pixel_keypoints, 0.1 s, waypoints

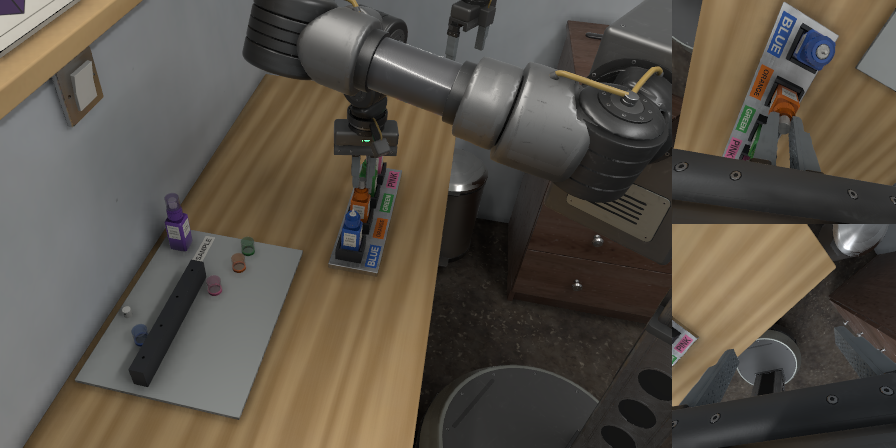R 292 -387 1322, -3 73 68, 68 -49 55, 110. L 49 -83 1099, -3 73 68, -100 -2 -2, 13. Base. Camera 815, 3 -73 -68

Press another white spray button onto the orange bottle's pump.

R637165500 L528362509517441508532441508 B500500500
